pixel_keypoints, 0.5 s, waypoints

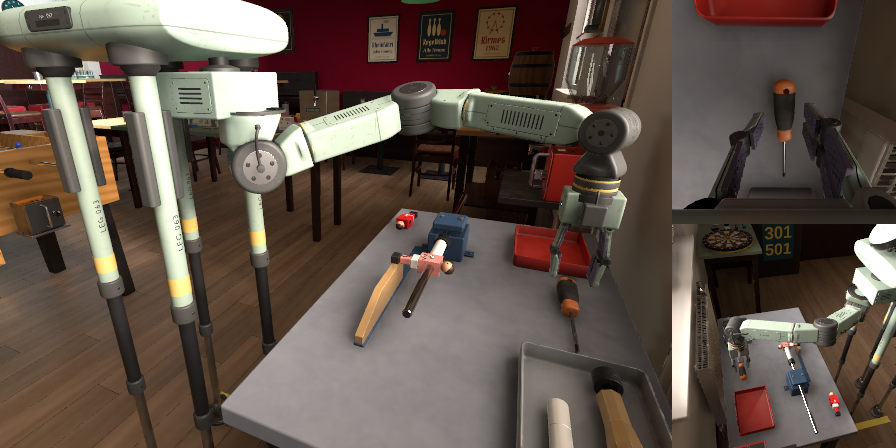R 430 83 682, 1 93 37, 91 15 -39, 49. Base. Camera 1177, -1 -93 -36

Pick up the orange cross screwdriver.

R749482505711569506759581503 B500500500
